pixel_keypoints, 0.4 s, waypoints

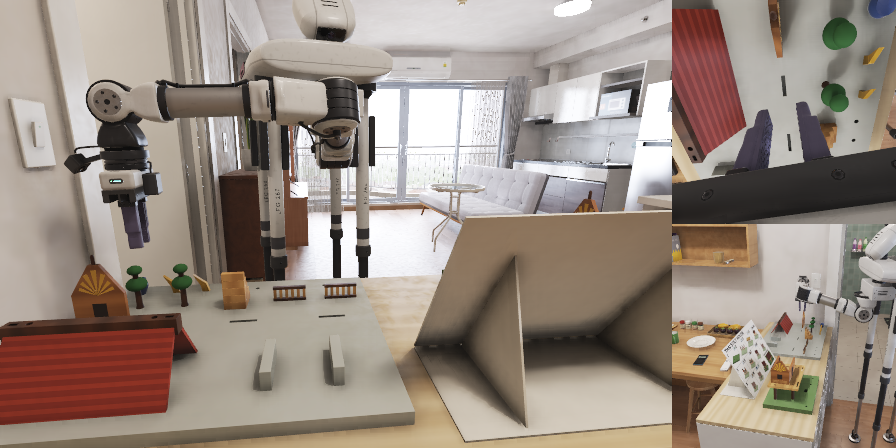R -345 26 585, 2 97 24, -23 -23 95, 26. Base. Camera 344, -1 -97 -23

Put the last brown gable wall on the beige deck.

R241427490247537489262525491 B500500500
